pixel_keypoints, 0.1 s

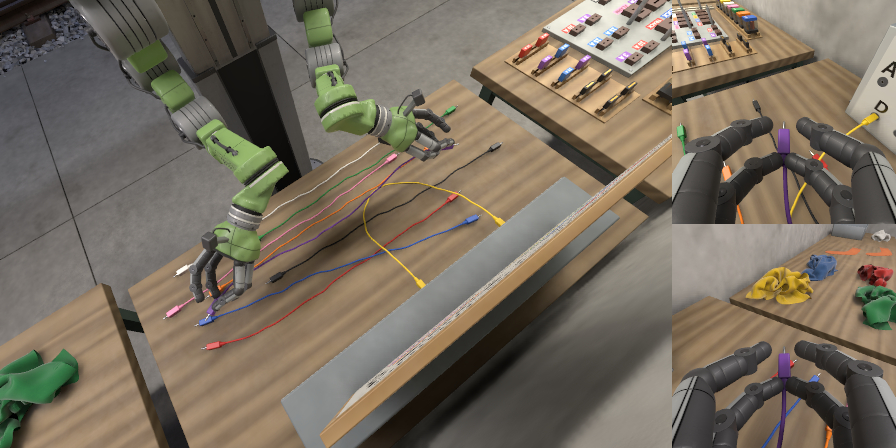R -228 138 586, -38 92 12, -90 -40 20, 20, tips 18 -18 146, 18 18 146, -18 9 144, -18 -9 144. L 234 -187 692, 91 13 40, 7 89 -44, 20, tips 18 18 147, 18 -18 147, -18 -8 145, -18 9 145. Base. Camera 710, -10 -43 -90

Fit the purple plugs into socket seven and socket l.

R402524491398621485376611481t500500500i500500500m500483491r500517491 L552364482599402475598384470i500500500m500517491r500483491 B500500500
